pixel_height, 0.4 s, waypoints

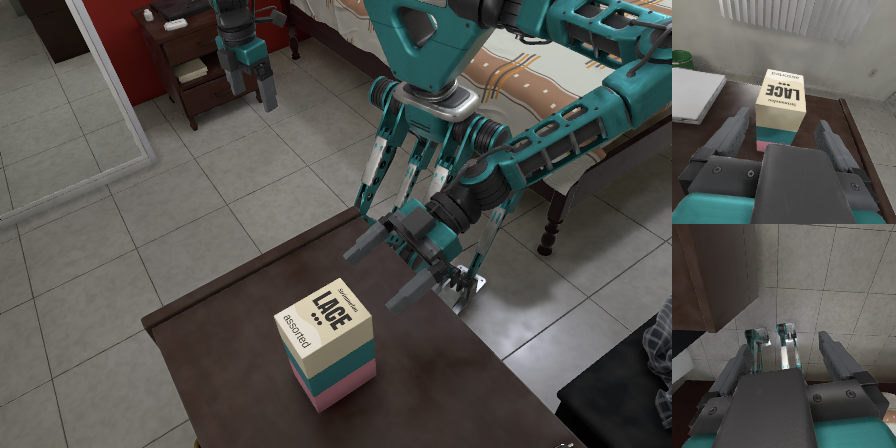R -221 538 868, 0 100 0, -72 0 69, 94. L 0 566 411, -79 35 -50, -54 0 84, 94. Camera 749, -7 73 68, 100 10 0

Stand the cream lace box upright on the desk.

R253095211 L329319155500500500500
